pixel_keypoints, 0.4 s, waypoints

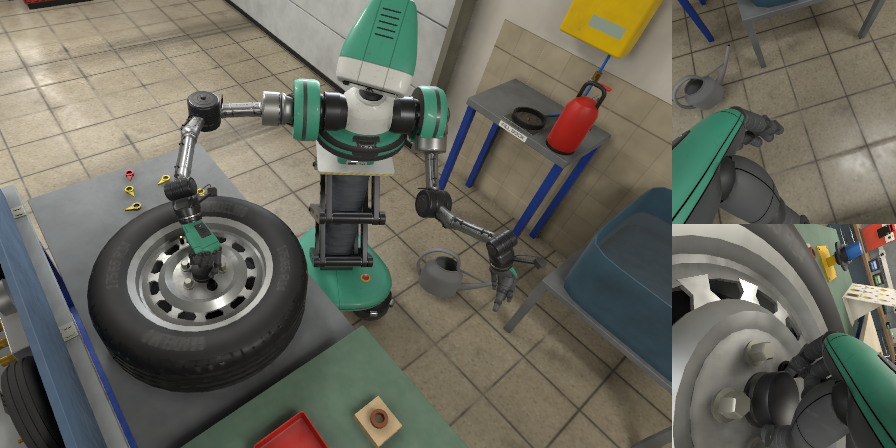R -360 117 1180, -30 83 47, 83 47 -30, 34, tips 13 13 124, 13 79 125, 6 45 63, -10 43 56, -22 42 51. L 490 233 1288, -14 96 23, -60 10 -80, 96, tips 15 12 123, 21 -106 124, 4 -106 125, -13 -107 122, -28 -104 102. Base. Camera 1185, 11 -66 -74

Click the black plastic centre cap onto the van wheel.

R375513505362560503373571507t503538490i506462488m500500500r500499500l500500500 L673559500 B500500500
